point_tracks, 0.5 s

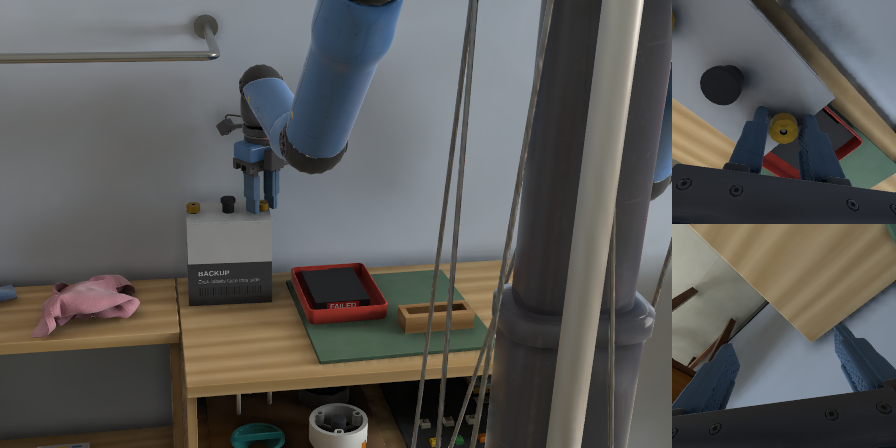R 445 -63 1836, -3 88 46, -93 -20 32, 94. L -138 -38 1801, -3 93 37, 73 -24 64, 32. Base. Camera 813, 3 -93 -37
0: (579.8, 130.9, 1.780)
1: (600.9, 195.6, 1.818)
2: (540.4, 184.3, 1.854)
10: (260.6, 140.5, 1.757)
11: (271.6, 199.5, 1.818)
12: (249.7, 205.8, 1.784)
base: (0.000, 0.000, 0.000)

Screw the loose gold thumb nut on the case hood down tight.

0: (579.8, 130.9, 1.780)
1: (601.0, 195.5, 1.818)
2: (540.4, 184.3, 1.854)
10: (260.5, 140.6, 1.756)
11: (260.8, 197.8, 1.825)
12: (260.3, 207.7, 1.776)
